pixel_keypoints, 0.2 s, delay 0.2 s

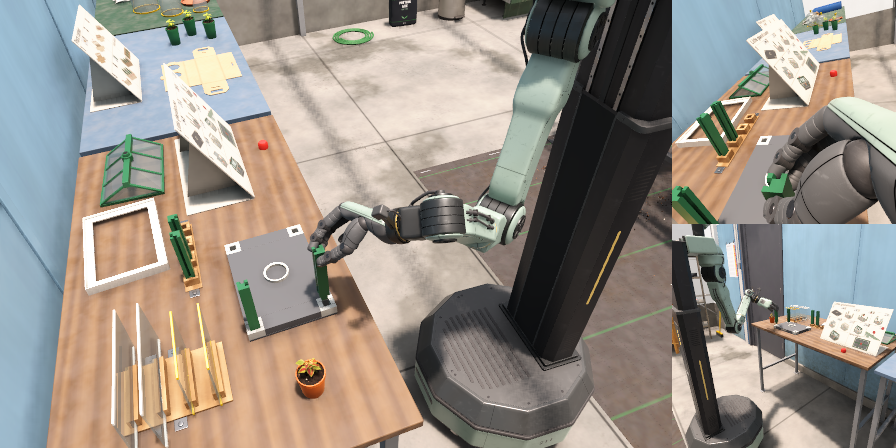R -29 55 954, -69 65 30, -28 -63 72, 16, tips 19 37 149, 31 72 150, 8 73 150, -13 51 67. Base. Camera 857, -6 -74 -67

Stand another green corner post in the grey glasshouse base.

R528484503488550509485539498t502522492i498488496m499490496r500500500
